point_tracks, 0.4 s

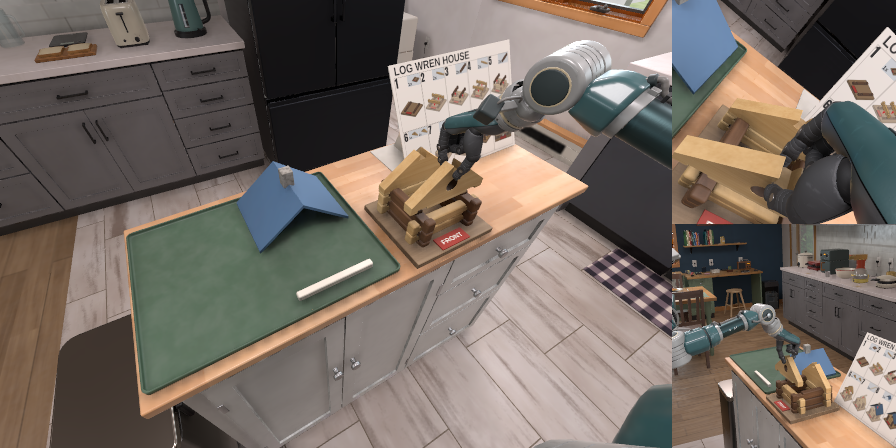R 217 -105 574, -1 70 72, -49 -63 61, 8, tips 15 31 124, 15 62 126, 7 45 62, -10 42 56, -22 41 51. Base. Head -18 46. Camera 1450, 0 -69 -73
0: (471.2, 105.4, 0.488)
1: (455.5, 171.4, 0.565)
2: (444.8, 163.6, 0.583)
3: (0.015, 0.031, 0.124)
4: (0.015, 0.062, 0.126)
5: (0.007, 0.045, 0.062)
6: (-0.010, 0.042, 0.056)
7: (-0.022, 0.041, 0.051)
base: (0.000, 0.000, 0.000)
head: (-0.314, 0.809)

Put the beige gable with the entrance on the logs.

0: (478.3, 112.0, 0.503)
1: (460.7, 174.2, 0.583)
2: (453.1, 168.7, 0.595)
3: (0.016, 0.044, 0.120)
4: (0.018, 0.048, 0.121)
6: (-0.010, 0.043, 0.056)
7: (-0.021, 0.041, 0.051)
head: (-0.315, 0.809)
